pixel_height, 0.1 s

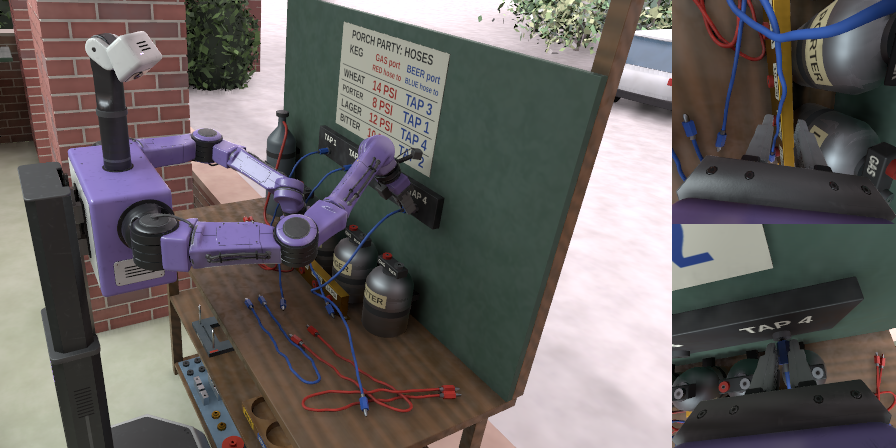R 241 624 1360, 51 81 29, 50 0 -87, 18. L -24 833 1475, 28 93 23, 91 -33 25, 31. Base. Camera 984, 4 45 89, 100 -8 0

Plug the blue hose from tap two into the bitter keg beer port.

R406205359499500501482 L307245147500500500500 B501500501
